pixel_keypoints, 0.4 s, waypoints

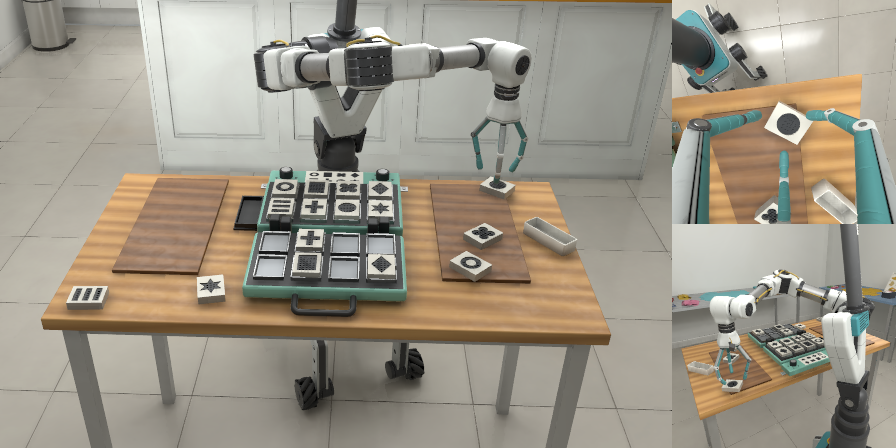R 408 -135 1928, 0 85 53, 77 34 -54, 77, tips 0 -45 200, 39 23 199, -38 22 199. Base. Camera 976, 0 -85 -53

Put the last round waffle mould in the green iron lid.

R664356501640412502676430499t500500500i500500500m500500500 B500500500
